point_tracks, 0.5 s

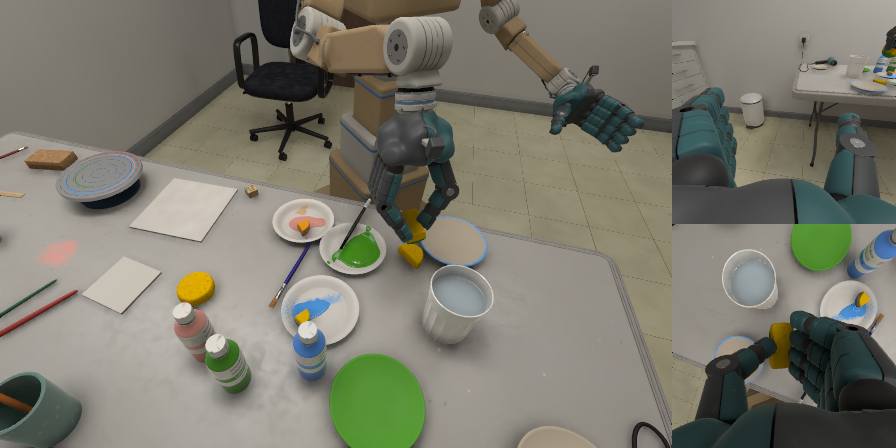R 133 -14 581, 7 89 44, -100 8 -1, 19, tips 0 -26 181, 43 19 184, 14 19 184, -14 19 184, -43 19 184. L 728 -268 941, -13 78 -62, -99 -11 8, 156, tips 0 97 180, 43 -93 183, 14 -93 183, -14 -93 183, -43 -93 183. Camera 589, 1 -69 -72
0: (412.3, 147.6, 0.528)
1: (420.7, 214.3, 0.581)
2: (399.0, 216.0, 0.581)
3: (0.000, -0.026, 0.181)
4: (0.043, 0.019, 0.184)
5: (0.014, 0.019, 0.184)
6: (-0.014, 0.019, 0.184)
7: (-0.043, 0.019, 0.184)
10: (575.5, 106.4, 1.015)
11: (556.9, 127.0, 0.948)
12: (621.4, 132.4, 0.935)
13: (0.000, 0.097, 0.180)
14: (0.043, -0.093, 0.183)
15: (0.014, -0.093, 0.183)
16: (-0.014, -0.093, 0.183)
17: (-0.043, -0.093, 0.183)

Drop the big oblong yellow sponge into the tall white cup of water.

0: (454.5, 166.9, 0.474)
1: (462.2, 241.4, 0.517)
2: (438.6, 239.8, 0.529)
3: (0.000, -0.024, 0.181)
4: (0.043, 0.017, 0.183)
5: (0.014, 0.017, 0.183)
6: (-0.014, 0.017, 0.183)
7: (-0.043, 0.017, 0.183)
10: (575.5, 106.4, 1.016)
11: (556.9, 127.0, 0.948)
12: (621.4, 132.3, 0.935)
